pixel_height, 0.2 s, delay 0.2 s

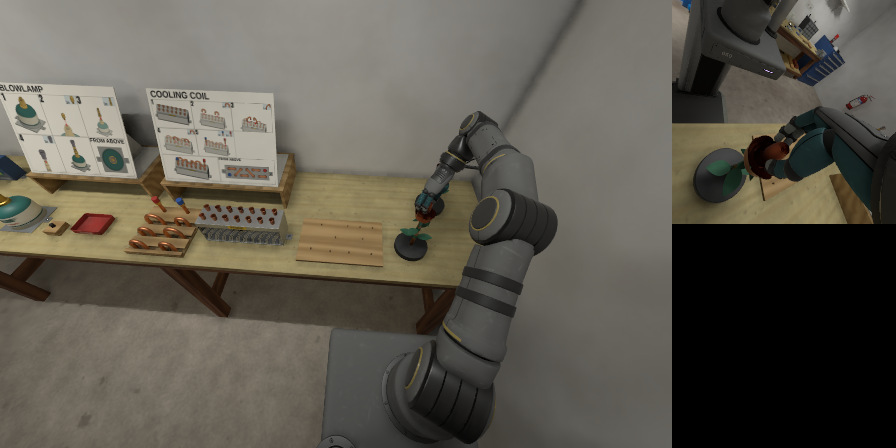R 256 513 459, 0 100 0, -81 0 -59, 25, tips 12 21 104, 20 58 106, 6 59 105. Camera 730, 0 79 61, 100 0 0

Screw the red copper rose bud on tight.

R427205217500500499489t501505500i500493499m500494500
